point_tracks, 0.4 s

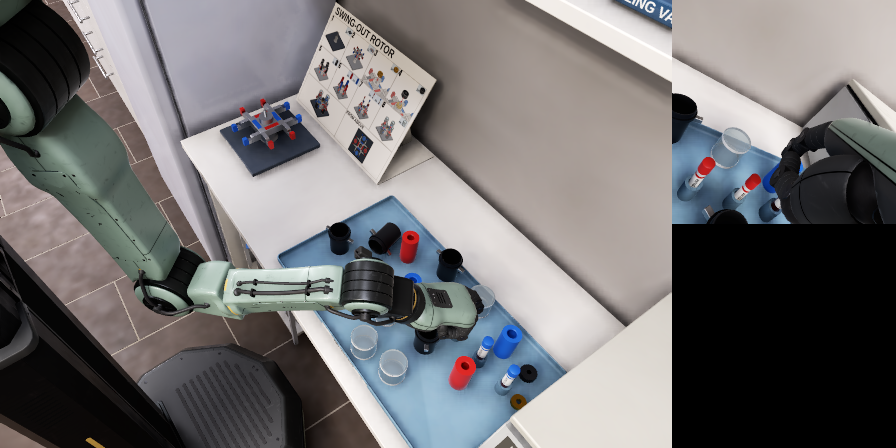R 191 187 893, 13 62 78, 97 -24 3, 0, tips 42 93 113, 37 132 145, 7 49 77, -13 45 71. Base. Camera 949, -2 -62 -79
0: (443.1, 292.7, 0.800)
1: (435.3, 327.7, 0.893)
2: (446.0, 324.9, 0.893)
3: (0.042, 0.093, 0.113)
4: (0.037, 0.132, 0.145)
5: (0.007, 0.049, 0.077)
6: (-0.013, 0.045, 0.071)
base: (0.000, 0.000, 0.000)

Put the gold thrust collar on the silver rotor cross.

0: (475.8, 345.6, 0.762)
1: (474.5, 378.0, 0.851)
2: (486.4, 376.3, 0.848)
3: (0.042, 0.094, 0.114)
4: (0.037, 0.133, 0.144)
